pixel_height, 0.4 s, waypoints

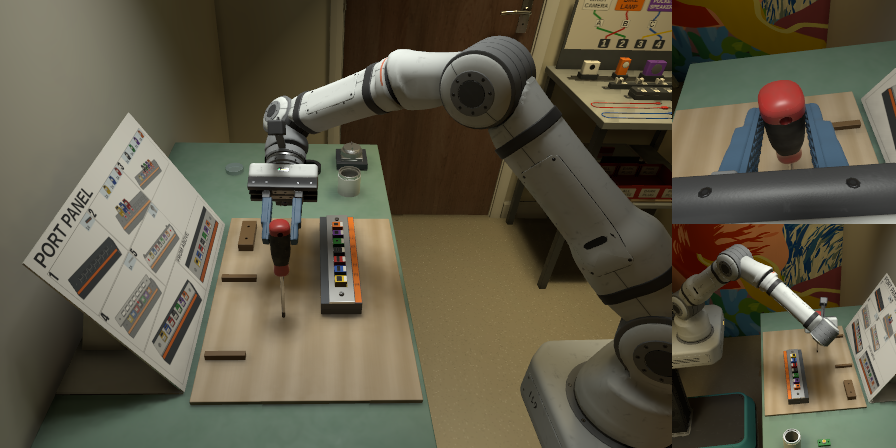R -73 490 615, 0 44 -90, -100 1 0, 33. Base. Camera 674, 2 60 80, 100 -3 0

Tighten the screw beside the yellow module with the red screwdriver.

R279240174538500500495
